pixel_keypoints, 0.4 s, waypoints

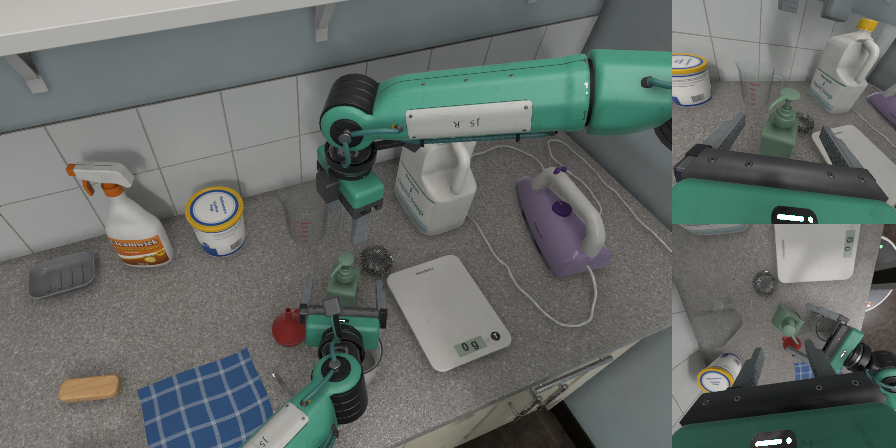R 16 -6 713, -2 62 78, 48 69 -54, 60. L 14 109 790, 4 -55 83, 100 5 -2, 110. Camera 1717, 3 -63 -78

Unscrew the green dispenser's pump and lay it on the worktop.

R513420510497475509522527509 L505669500544594500470589500
